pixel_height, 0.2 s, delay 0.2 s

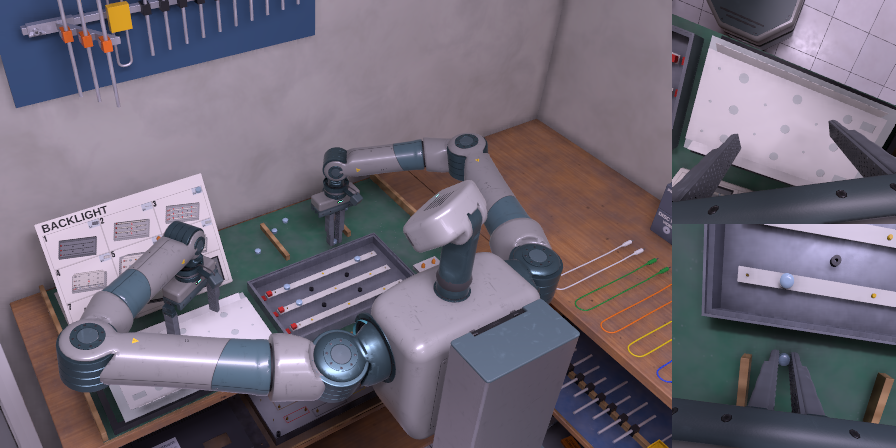R 26 1367 1576, 0 100 0, -85 0 -53, 15. L -293 1265 1147, 0 100 0, -48 0 -88, 128. Base. Camera 1393, 1 64 77, 100 -2 0

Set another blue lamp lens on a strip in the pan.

R340231073500500500485 L195324128 B500500500
